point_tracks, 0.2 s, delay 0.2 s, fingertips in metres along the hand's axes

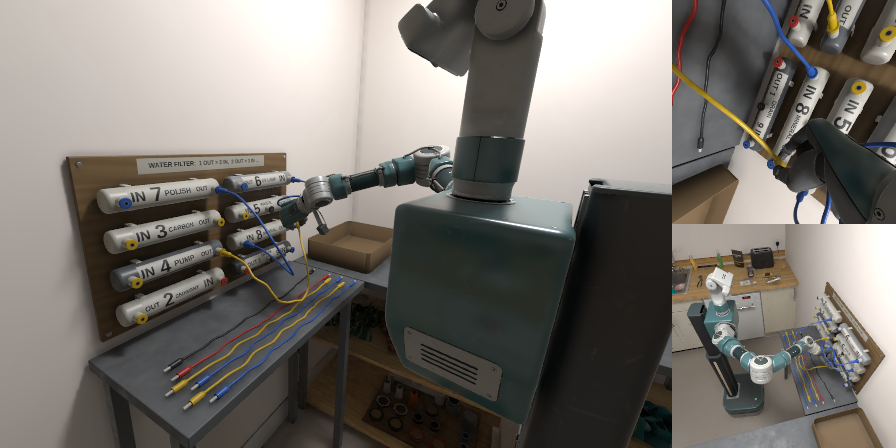R -130 3 1032, 7 25 97, -96 28 0, 1, tips 15 36 124, 16 59 126, 6 45 62, -10 43 56, -22 42 51. Base. Camera 505, 5 -96 -27
0: (289.0, 213.9, 0.916)
1: (299.6, 222.9, 1.032)
2: (293.6, 224.6, 1.031)
3 thumb: (0.015, 0.036, 0.124)
4 index: (0.016, 0.059, 0.126)
5 middle: (0.006, 0.045, 0.062)
6 ring: (-0.010, 0.043, 0.056)
7 little: (-0.022, 0.042, 0.051)
base: (0.000, 0.000, 0.000)

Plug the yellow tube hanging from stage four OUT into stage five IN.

0: (293.1, 198.8, 0.888)
1: (297.7, 212.8, 1.003)
2: (292.0, 215.2, 0.998)
3 thumb: (0.017, 0.055, 0.117)
4 index: (0.019, 0.040, 0.118)
5 middle: (0.006, 0.045, 0.063)
6 ring: (-0.011, 0.043, 0.056)
